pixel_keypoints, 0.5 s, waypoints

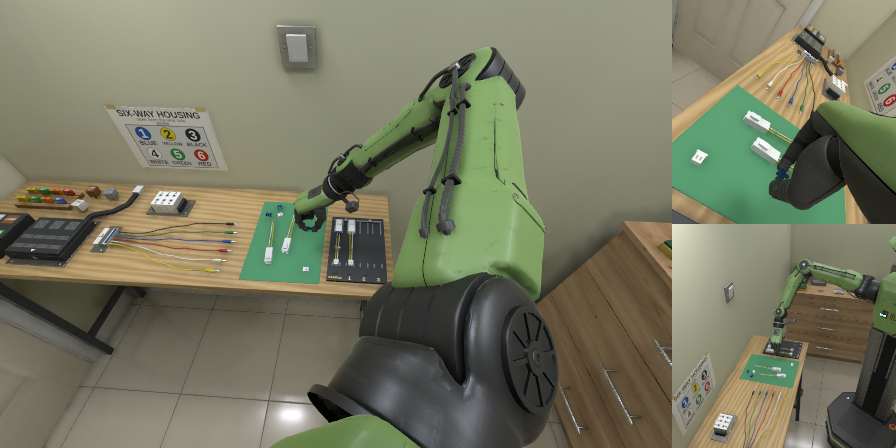R -69 10 764, -4 65 76, -100 -8 1, 3, tips 16 35 124, 15 61 125, 7 45 63, -10 43 56. Head -55 48. Camera 1457, 0 -67 -74

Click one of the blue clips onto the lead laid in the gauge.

R473475552477520545471519545t501510497i502489496m500500500r500500500
